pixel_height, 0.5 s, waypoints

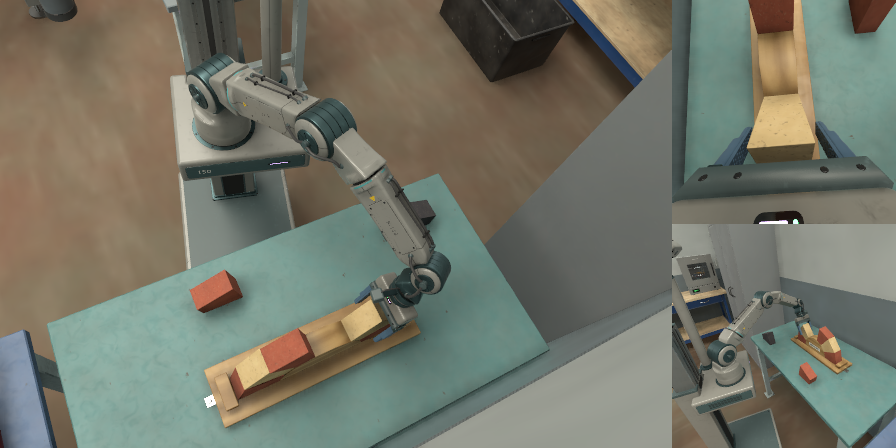R 200 1114 299, -41 89 -20, -43 0 90, 88. Base. Camera 1234, 10 90 43, 99 -11 0

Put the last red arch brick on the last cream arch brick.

R369309177499500501500
